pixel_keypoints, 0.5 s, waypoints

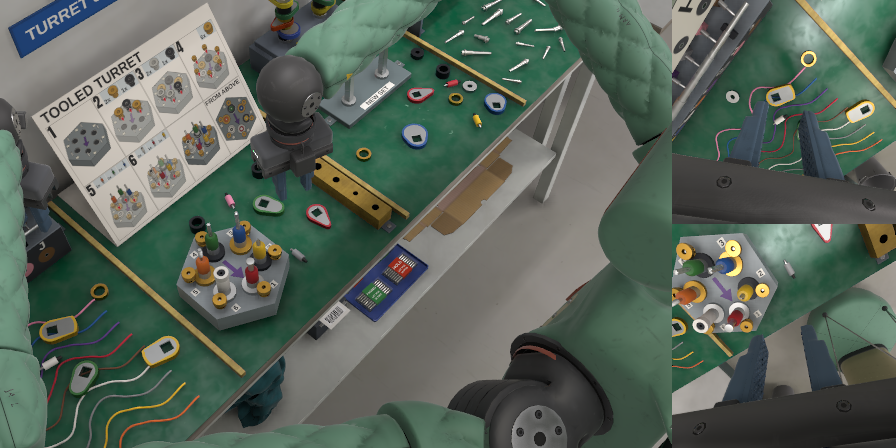R -65 -58 1202, -2 58 82, 88 -38 29, 31. L -459 -6 1180, -2 58 82, 97 19 -12, 29. Base. Camera 1198, 2 -58 -82

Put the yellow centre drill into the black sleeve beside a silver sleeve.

done
